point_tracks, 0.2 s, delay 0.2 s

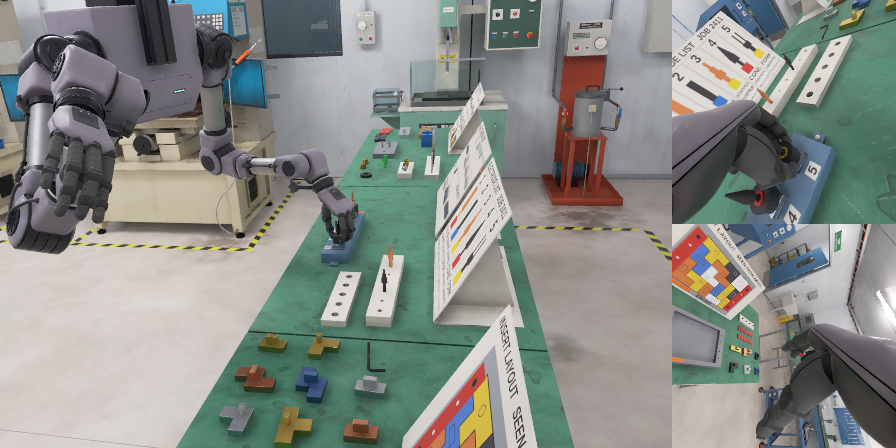R -336 -19 690, -23 96 -15, 68 5 -73, 96, tips 15 -12 123, 26 105 124, 5 106 125, -16 106 122, -40 102 103. L 5 35 1512, 6 92 38, -71 -23 67, 25, tips 15 -28 124, 22 -68 125, 5 -68 125, -12 -41 59, -27 -38 54. Base. Camera 666, -6 -92 -38
0: (101.7, 121.6, 0.708)
1: (59.9, 207.2, 0.732)
2: (89.2, 210.1, 0.647)
3: (0.015, -0.012, 0.123)
4: (0.026, 0.105, 0.124)
5: (0.005, 0.106, 0.125)
6: (-0.016, 0.106, 0.122)
7: (-0.040, 0.102, 0.103)
10: (333.9, 195.5, 1.466)
11: (331.0, 233.6, 1.527)
12: (342.4, 237.6, 1.497)
13: (0.015, -0.028, 0.124)
14: (0.022, -0.068, 0.125)
15: (0.005, -0.068, 0.125)
16: (-0.012, -0.041, 0.059)
17: (-0.027, -0.038, 0.054)
base: (0.000, 0.000, 0.000)

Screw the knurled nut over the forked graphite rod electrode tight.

0: (101.8, 121.5, 0.708)
1: (60.0, 207.2, 0.732)
2: (89.3, 209.9, 0.647)
10: (334.6, 195.2, 1.468)
11: (337.7, 233.1, 1.528)
12: (336.6, 237.4, 1.500)
13: (0.016, -0.044, 0.119)
14: (0.021, -0.059, 0.123)
15: (0.005, -0.061, 0.122)
16: (-0.012, -0.042, 0.056)
17: (-0.027, -0.039, 0.052)
